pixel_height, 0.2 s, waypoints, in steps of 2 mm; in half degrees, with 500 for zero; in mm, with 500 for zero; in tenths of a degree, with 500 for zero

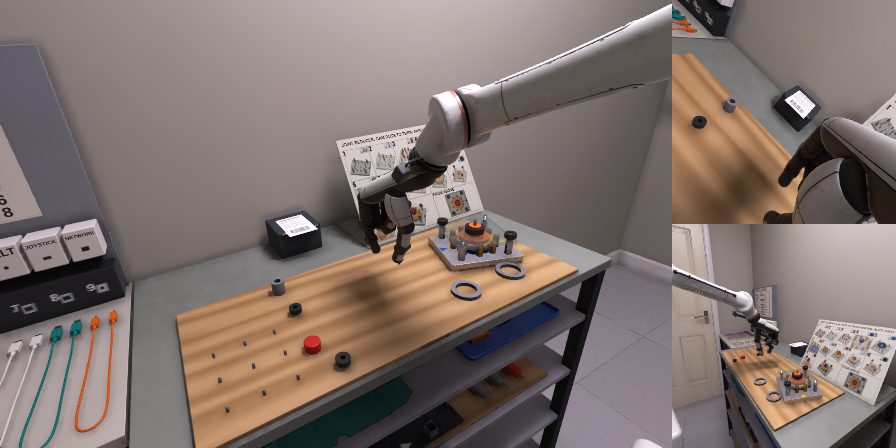R 74 349 620, 1 100 0, -65 1 76, 20, tips 21 37 177, 21 96 178, 9 62 105, -14 57 94, -30 55 85. Base. Camera 1257, -3 42 91, 100 8 0

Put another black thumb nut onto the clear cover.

R337265447501497501500t500500500i499500500m501499500l500500499 B500500500
